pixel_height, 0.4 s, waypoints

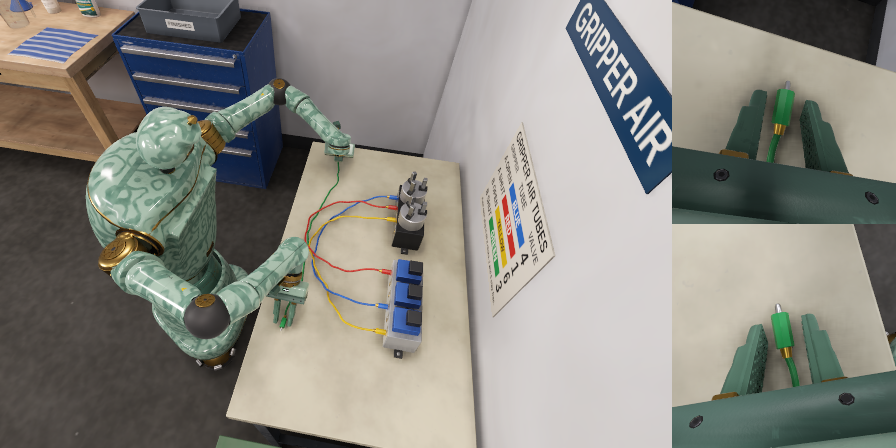R -107 989 399, -13 79 -59, -98 0 20, 30. L 61 988 1108, 6 78 63, 100 1 -10, 30. Base. Camera 1004, 4 80 60, 100 -5 0

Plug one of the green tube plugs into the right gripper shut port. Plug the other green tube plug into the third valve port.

R282319015500500500470 L339153016500500500470 B500500500
